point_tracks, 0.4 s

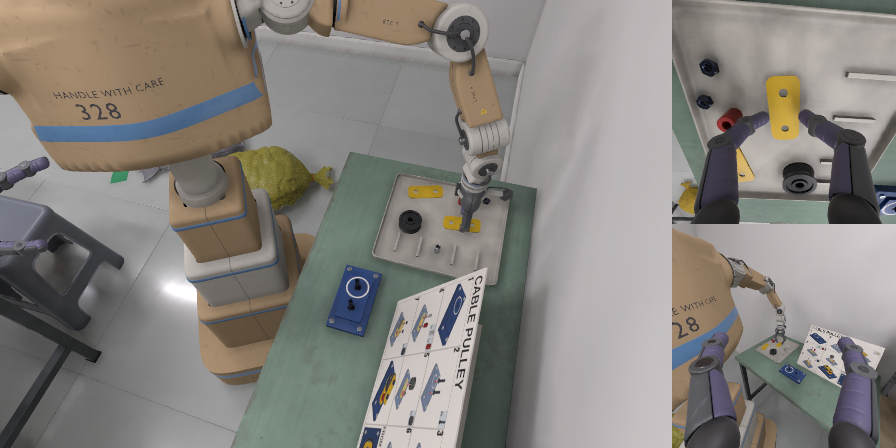R -409 -28 614, 95 -28 17, 32 79 -53, 126, tips 0 -74 146, 0 74 147. L 319 -12 1122, 8 53 84, -21 84 -51, 34, tips 0 25 146, 0 -25 146. Base. Camera 993, -8 -53 -84
0: (-60.0, 226.7, 0.594)
1: (37.5, 164.2, 0.653)
2: (34.3, 245.8, 0.576)
3: (0.000, -0.074, 0.146)
4: (0.000, 0.074, 0.147)
10: (471.1, 189.7, 1.020)
11: (461.8, 227.2, 1.108)
12: (463.2, 209.3, 1.135)
13: (0.000, 0.025, 0.146)
14: (0.000, -0.025, 0.146)
base: (0.000, 0.000, 0.000)

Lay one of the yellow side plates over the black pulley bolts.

0: (-59.9, 226.6, 0.594)
1: (37.5, 164.1, 0.653)
2: (34.3, 245.6, 0.576)
10: (470.6, 191.5, 1.026)
11: (461.5, 228.7, 1.114)
12: (462.8, 210.9, 1.141)
